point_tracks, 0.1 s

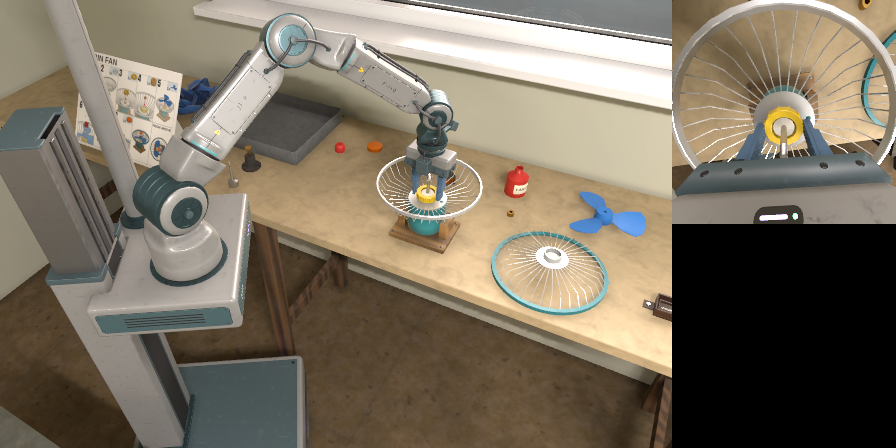R 224 -81 1353, 4 75 66, 82 35 -45, 53. Base. Camera 1753, -5 -75 -66
0: (430.3, 148.7, 1.274)
1: (413.4, 185.1, 1.370)
2: (440.0, 194.8, 1.337)
base: (0.000, 0.000, 0.000)

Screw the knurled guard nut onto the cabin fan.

0: (431.6, 148.8, 1.274)
1: (420.7, 182.9, 1.375)
2: (435.1, 196.8, 1.332)
